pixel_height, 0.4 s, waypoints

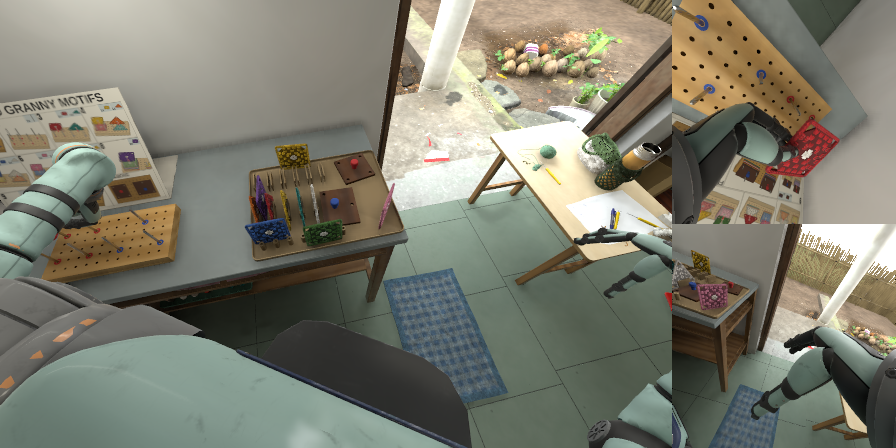R 450 442 177, -42 91 0, 0 0 100, 81, tips 13 -10 103, 18 89 104, 3 90 105. L -645 482 312, -96 18 -21, -18 -98 -4, 2, tips 13 -31 104, 17 -46 105, 4 -45 105. Base. Head 20 54. Camera 617, -2 85 52, 100 3 0

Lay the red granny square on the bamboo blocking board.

R595264176500500500500t500500500i500500500 L062224124499501503498t501491497i500505498m500504498
